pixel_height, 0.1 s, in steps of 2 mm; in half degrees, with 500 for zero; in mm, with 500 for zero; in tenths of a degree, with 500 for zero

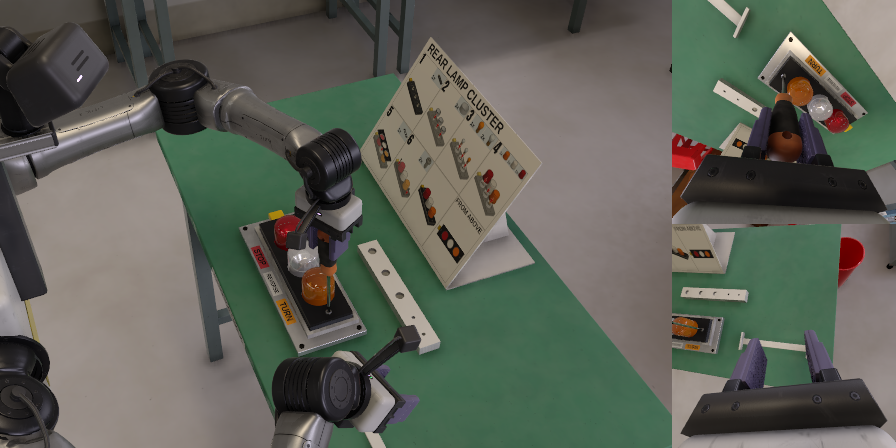R 83 917 615, 57 69 44, 61 0 -79, 48. L -1 947 917, 1 100 -1, -79 1 62, 31. Base. Camera 1979, 1 70 71, 100 -1 0

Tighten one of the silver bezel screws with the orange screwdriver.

R389392531 L327241516500445500469 B500500500
